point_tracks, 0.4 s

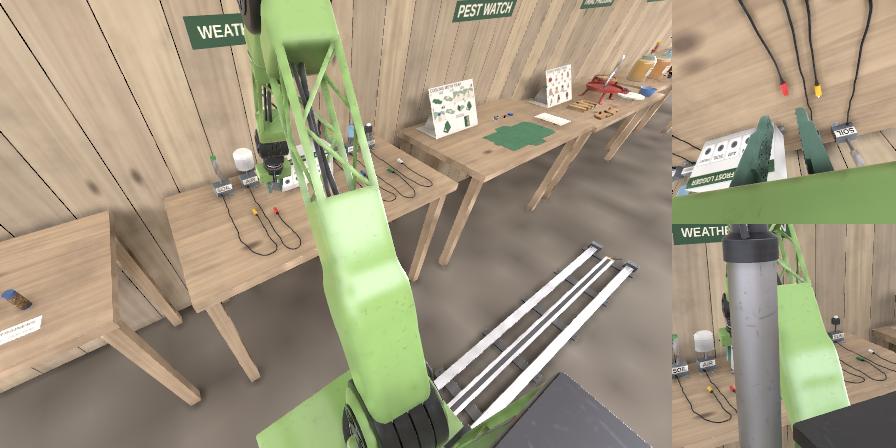R -232 -129 1025, -16 48 86, -89 31 -34, 30. Base. Camera 757, 0 -73 -68
0: (272.7, 168.1, 0.921)
1: (280.4, 187.2, 1.033)
2: (267.6, 190.7, 1.016)
base: (0.000, 0.000, 0.000)

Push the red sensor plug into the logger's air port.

0: (274.4, 177.5, 0.947)
1: (281.7, 195.1, 1.059)
2: (269.3, 198.7, 1.042)
